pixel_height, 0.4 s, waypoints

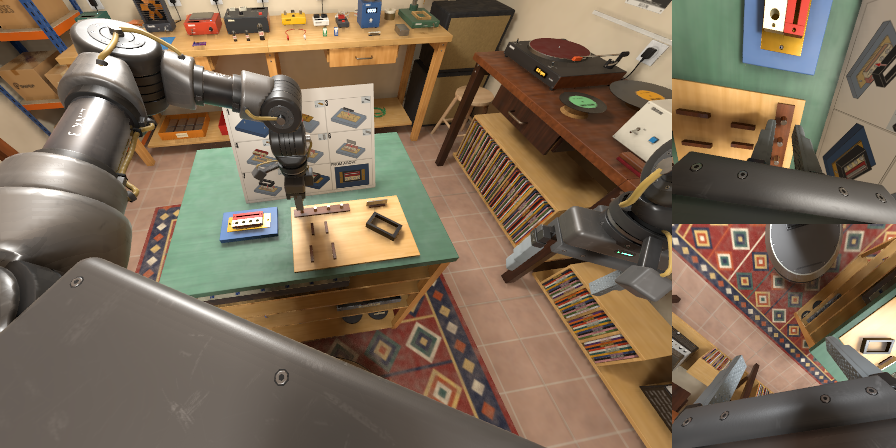R 343 357 161, 0 100 0, -94 0 35, 110. L -104 532 462, 0 100 0, -9 0 100, 24. Base. Head 21 54. Camera 593, 0 81 59, 100 0 0

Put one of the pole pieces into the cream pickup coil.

R554273236 L301206036500494500500 B500500500
